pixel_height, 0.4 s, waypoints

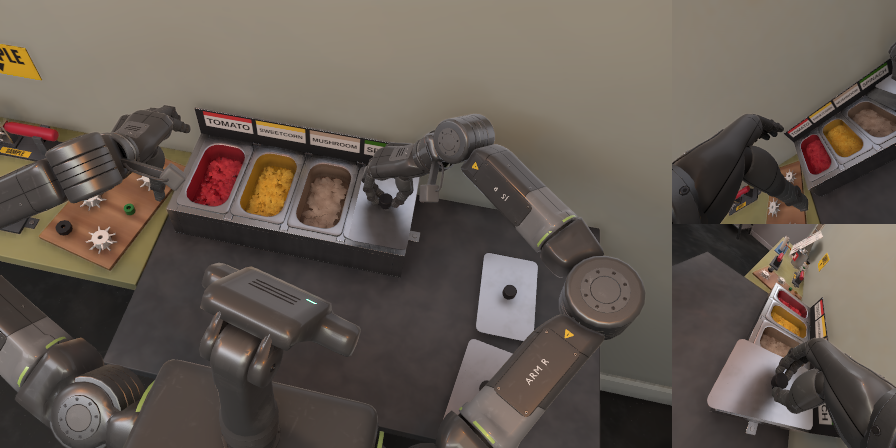R 96 917 654, 0 100 0, -92 0 39, 16, tips 15 31 124, 23 63 125, 6 61 125, -10 43 56, -22 41 51. L -255 765 619, 6 97 25, -22 26 -94, 96, tips 15 12 123, 21 -106 124, 4 -106 125, -13 -107 122, -28 -104 102. Base. Camera 1077, 0 84 55, 100 -1 0

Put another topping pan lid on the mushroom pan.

R385197160500500500485t501520494i498490497m500489495r500500500l500499501 L168159312500500500500 B502593500
